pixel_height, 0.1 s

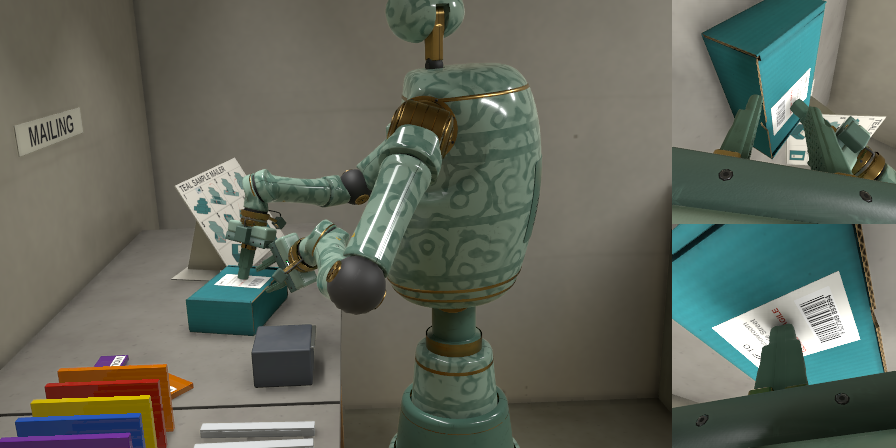R -246 542 1590, -24 95 -20, 86 11 -50, 0. L -173 504 1449, -66 51 56, -39 -86 33, 40. Base. Camera 634, -1 26 97, 100 5 0

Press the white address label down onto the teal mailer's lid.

R243275087500500499500 L266277130500500500500 B500500500
